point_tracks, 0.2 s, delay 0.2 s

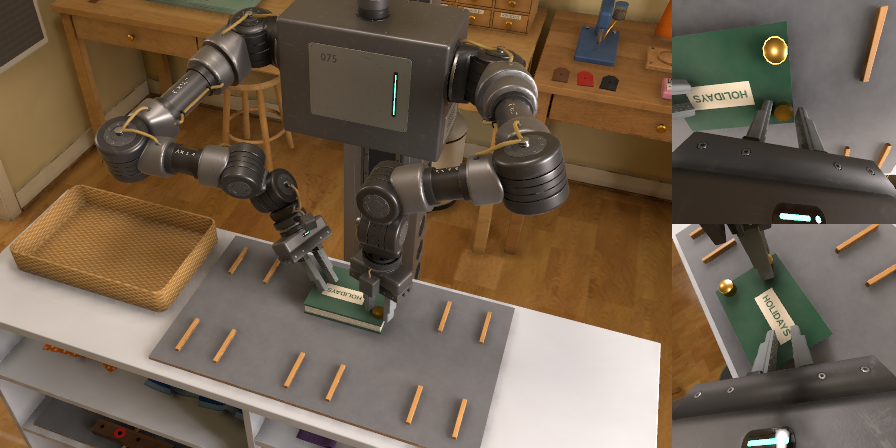R -19 113 1388, 50 85 17, -66 50 -57, 20. L 82 162 1331, 1 75 66, 76 42 -49, 34. Base. Camera 1053, -1 -75 -66
0: (295.1, 228.7, 1.367)
1: (332.3, 274.6, 1.399)
2: (318.9, 285.5, 1.377)
10: (380.3, 263.3, 1.252)
11: (389.4, 315.0, 1.318)
12: (367.1, 301.4, 1.344)
base: (0.000, 0.000, 0.000)

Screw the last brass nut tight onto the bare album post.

0: (295.2, 230.2, 1.369)
1: (332.1, 276.0, 1.402)
2: (318.7, 286.9, 1.379)
10: (380.1, 264.2, 1.251)
11: (379.1, 315.5, 1.318)
12: (376.5, 302.7, 1.343)
